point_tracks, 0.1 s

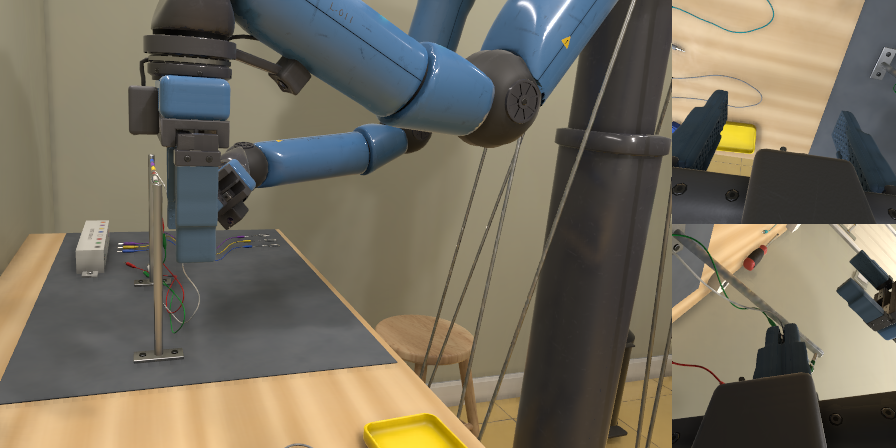R -180 -2 697, -15 39 -91, 78 -51 -36, 3. L -122 4 473, -7 97 23, -33 -24 91, 94. Base. Camera 319, 6 -97 -23
0: (221.6, 188.2, 0.805)
1: (182.3, 226.2, 0.701)
2: (195.5, 216.4, 0.692)
10: (189.3, 80.1, 0.445)
11: (182.5, 213.2, 0.525)
12: (195.6, 247.0, 0.421)
base: (0.000, 0.000, 0.000)

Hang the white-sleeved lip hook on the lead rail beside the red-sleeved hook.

0: (223.0, 188.0, 0.805)
1: (180.8, 227.4, 0.702)
2: (192.6, 220.2, 0.694)
10: (189.5, 80.0, 0.445)
11: (182.6, 213.1, 0.525)
12: (195.7, 246.9, 0.421)
